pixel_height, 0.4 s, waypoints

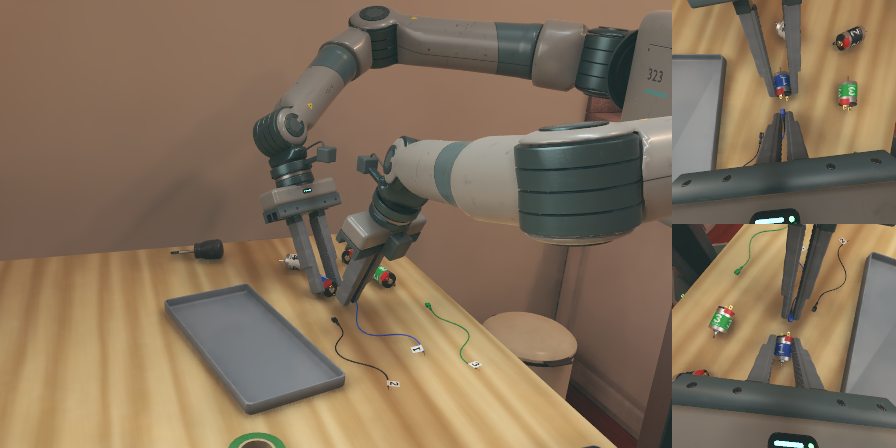R 10 485 1021, 34 86 -37, -74 0 -67, 27. L 47 480 973, -29 91 31, 74 0 67, 8. Camera 506, 2 35 94, 100 -6 0

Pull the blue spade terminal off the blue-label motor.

R324282020500500500519 L358263083497503497492
